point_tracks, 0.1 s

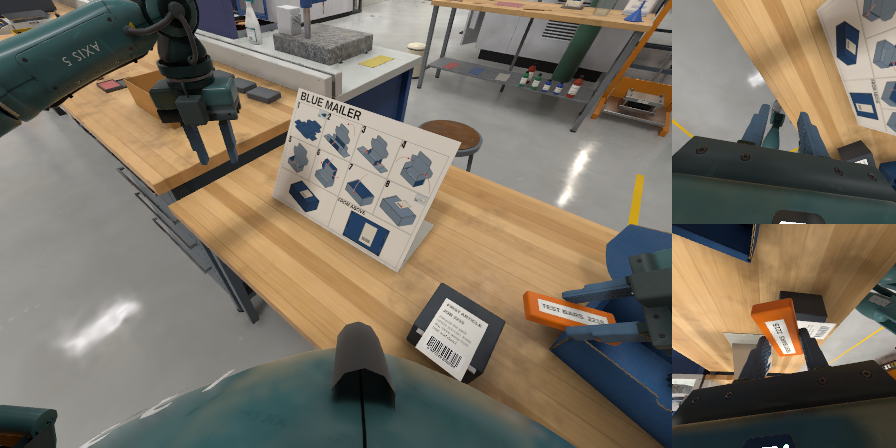R 330 123 370, -42 39 82, -37 75 -55, 42. L -209 -121 481, 0 69 72, 99 -8 8, 40. Base. Head 4 47. Camera 530, 0 -68 -73
0: (714.3, 298.7, 0.272)
1: (574.1, 293.0, 0.387)
2: (579.8, 335.4, 0.353)
10: (191.6, 82.4, 0.394)
11: (234.7, 153.5, 0.483)
12: (199.9, 155.5, 0.478)
base: (0.000, 0.000, 0.000)
head: (0.070, 0.819)

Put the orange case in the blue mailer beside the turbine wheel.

0: (713.9, 298.2, 0.272)
1: (574.3, 295.8, 0.385)
2: (579.1, 331.6, 0.356)
10: (191.1, 82.5, 0.394)
11: (234.4, 153.6, 0.483)
12: (199.6, 155.6, 0.479)
base: (-0.008, -0.008, -0.080)
